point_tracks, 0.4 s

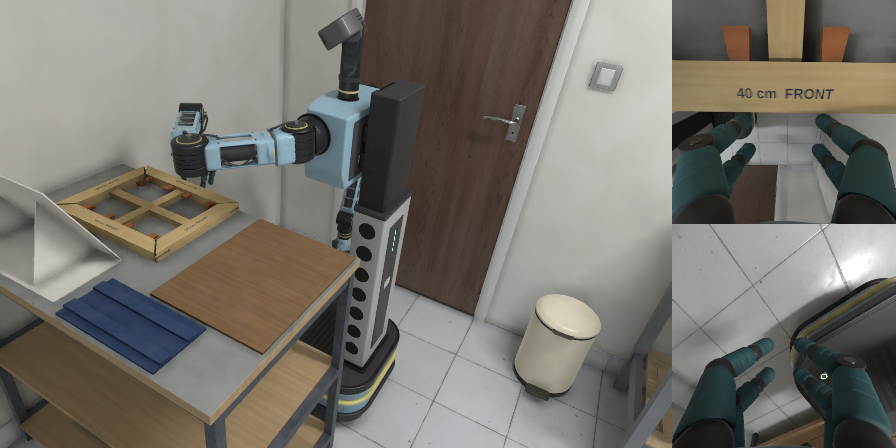R 24 165 2115, -8 85 53, 44 50 -74, 20, tips 19 -18 131, 19 18 131, -19 18 131, -19 -18 131. L -454 -147 1582, -8 84 53, -86 -33 40, 65, tips 19 40 131, 19 -40 131, -19 -40 131, -19 40 131. Base. Camera 1634, 8 -84 -53
0: (342.9, 238.0, 2.052)
1: (338.6, 258.2, 2.130)
2: (342.7, 263.3, 2.101)
3: (0.019, -0.018, 0.131)
4: (0.019, 0.018, 0.131)
5: (-0.019, 0.018, 0.131)
6: (-0.019, -0.018, 0.131)
10: (193.3, 143.8, 1.518)
11: (186.7, 174.3, 1.599)
12: (206.0, 181.7, 1.565)
13: (0.019, 0.040, 0.131)
14: (0.019, -0.040, 0.131)
15: (-0.019, -0.040, 0.131)
16: (-0.019, 0.040, 0.131)
base: (0.000, 0.000, 0.000)

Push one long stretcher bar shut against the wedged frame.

0: (342.9, 238.0, 2.052)
1: (338.6, 258.2, 2.130)
2: (342.6, 263.3, 2.101)
4: (0.019, 0.018, 0.132)
5: (-0.019, 0.018, 0.132)
6: (-0.019, -0.018, 0.132)
10: (190.6, 146.0, 1.511)
11: (183.9, 176.4, 1.591)
12: (203.4, 184.0, 1.558)
13: (0.019, 0.041, 0.131)
14: (0.019, -0.041, 0.131)
15: (-0.019, -0.041, 0.131)
16: (-0.019, 0.041, 0.131)
